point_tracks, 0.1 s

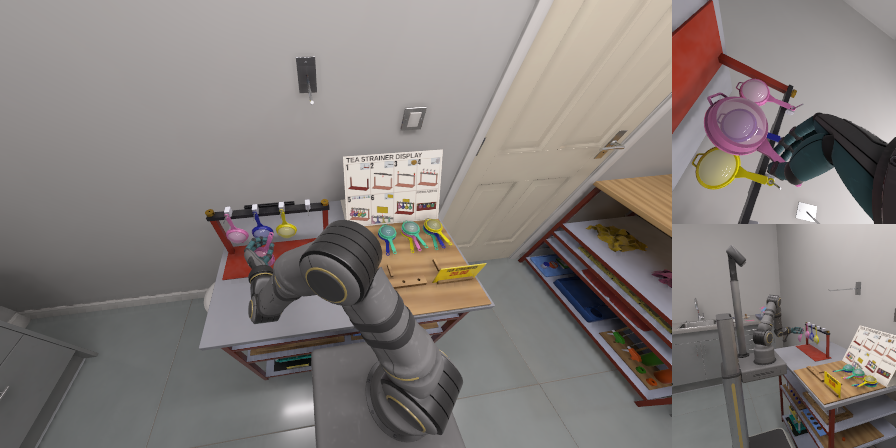R -209 61 679, 27 -49 83, -89 -46 2, 11, tips 12 26 104, 17 49 105, 3 49 106. Base. Head -8 47. Camera 1554, 0 -68 -73
0: (241.6, 269.3, 0.580)
1: (270.5, 245.4, 0.679)
2: (261.6, 240.8, 0.679)
3: (0.012, 0.026, 0.104)
4: (0.017, 0.049, 0.105)
5: (0.003, 0.049, 0.106)
base: (0.000, 0.000, 0.000)
head: (-0.139, 0.821)

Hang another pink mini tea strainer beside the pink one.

0: (220.8, 278.0, 0.579)
1: (239.4, 243.9, 0.669)
2: (232.5, 243.4, 0.667)
3: (0.012, 0.035, 0.102)
4: (0.017, 0.044, 0.103)
5: (0.003, 0.045, 0.105)
